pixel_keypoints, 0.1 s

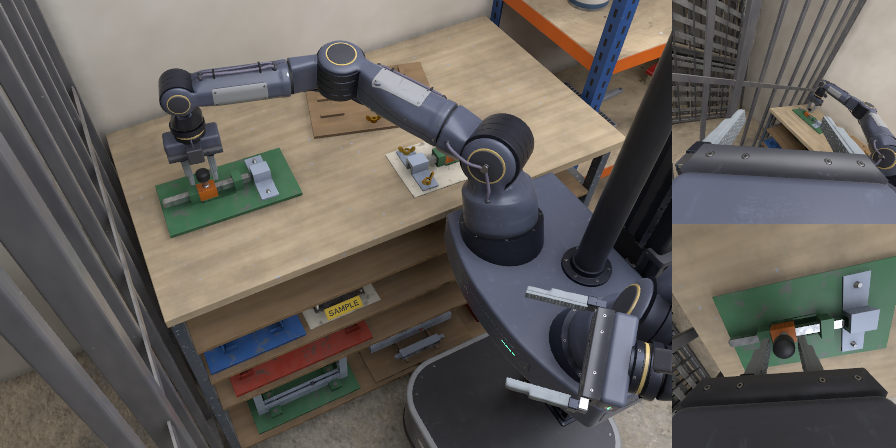R -287 -104 1308, 4 64 77, 96 -24 14, 39. L 239 144 765, -93 -21 32, 31 -89 33, 110. Base. Camera 1003, -4 -64 -77

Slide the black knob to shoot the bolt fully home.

R354364499355437493377416505 L789708500698598500676744500 B500500500
